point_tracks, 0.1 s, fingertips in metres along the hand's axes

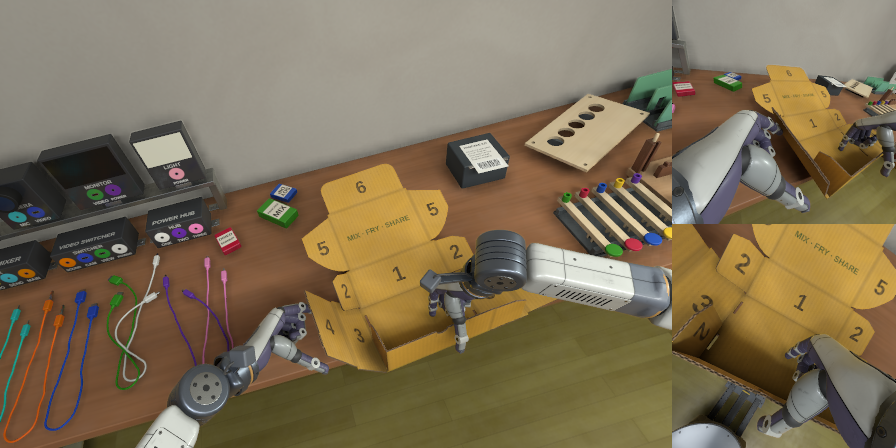R 207 193 744, 4 91 41, -25 -39 89, 65, tips 18 -9 122, 15 98 126, 6 44 75, -10 40 66, -21 39 60. L -31 195 693, 85 23 47, 14 77 -63, 67, tips 15 12 123, 15 -97 126, 6 -44 74, -10 -40 66, -21 -39 60. Base. Camera 736, -14 -67 -73
0: (449.4, 270.4, 0.695)
1: (456.4, 339.7, 0.706)
2: (434.0, 312.0, 0.781)
3 thumb: (0.018, -0.009, 0.122)
4 index: (0.015, 0.098, 0.126)
5 middle: (0.006, 0.044, 0.075)
6 ring: (-0.010, 0.040, 0.066)
7 little: (-0.021, 0.039, 0.060)
10: (252.4, 326.5, 0.637)
11: (320.1, 358.3, 0.665)
12: (314.7, 311.4, 0.720)
13 thumb: (0.015, 0.012, 0.123)
14 index: (0.015, -0.097, 0.126)
15 middle: (0.006, -0.044, 0.074)
16 ring: (-0.010, -0.040, 0.066)
17 little: (-0.021, -0.039, 0.060)
base: (0.000, 0.000, 0.000)

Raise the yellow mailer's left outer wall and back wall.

0: (448.7, 274.4, 0.704)
1: (456.6, 343.2, 0.712)
2: (435.3, 317.4, 0.786)
3 thumb: (0.017, -0.008, 0.123)
4 index: (0.015, 0.093, 0.127)
5 middle: (0.006, 0.043, 0.075)
6 ring: (-0.010, 0.041, 0.066)
7 little: (-0.021, 0.039, 0.059)
10: (255.0, 323.6, 0.643)
11: (322.1, 355.3, 0.672)
12: (316.3, 308.8, 0.728)
13 thumb: (0.015, 0.011, 0.123)
14 index: (0.016, -0.098, 0.126)
16 ring: (-0.010, -0.040, 0.065)
17 little: (-0.021, -0.039, 0.059)
